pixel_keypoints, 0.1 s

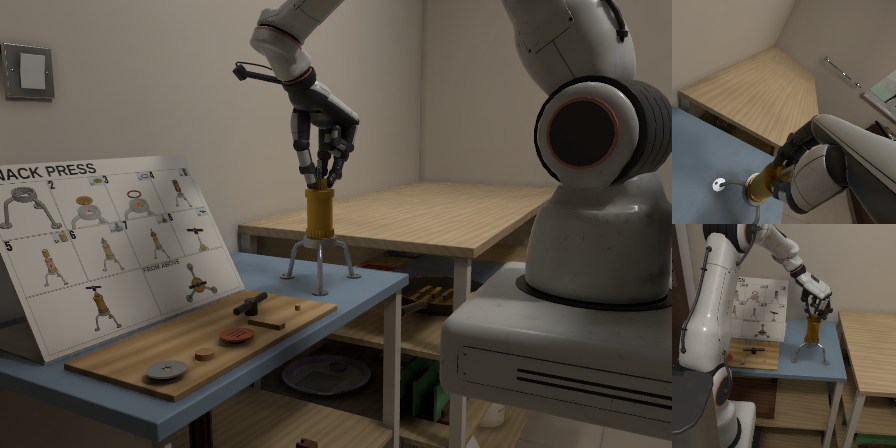R -36 -93 1174, 0 98 18, 60 -14 79, 19, tips 20 46 176, 34 84 178, 8 88 178, -14 61 79, -31 59 72. Base. Camera 324, 0 -99 -17

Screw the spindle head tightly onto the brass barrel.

R481338500477429505486428493t503524492i497488496m500486494r500500500l501500501 B500500500
